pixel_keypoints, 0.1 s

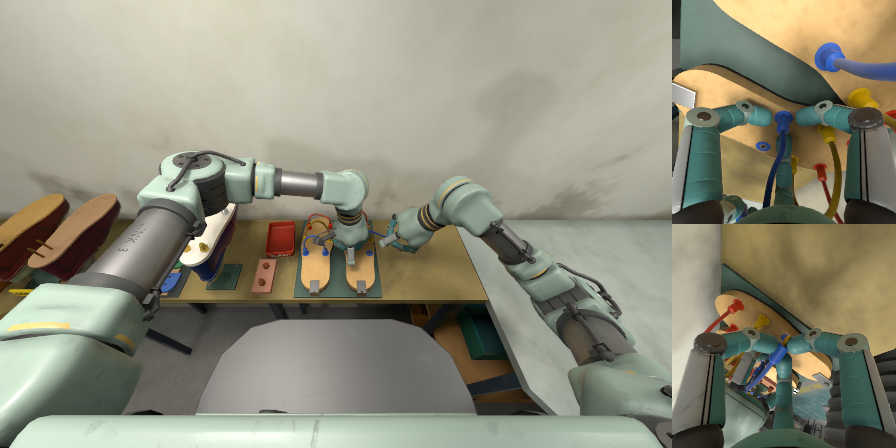R 146 49 619, -38 39 84, -4 90 -44, 12, tips 0 -16 132, 11 6 132, -12 7 132. L 43 82 652, 7 66 75, -86 -35 38, 27, tips 0 22 132, 19 -11 132, -18 -10 132. Base. Head 0 49. Camera 581, 0 -66 -75

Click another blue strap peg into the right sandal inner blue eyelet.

R581500499551520495552530504t500505497i500497499m501497498 L513500500506535502522546497t500501500i501499500m498499500 B500500500
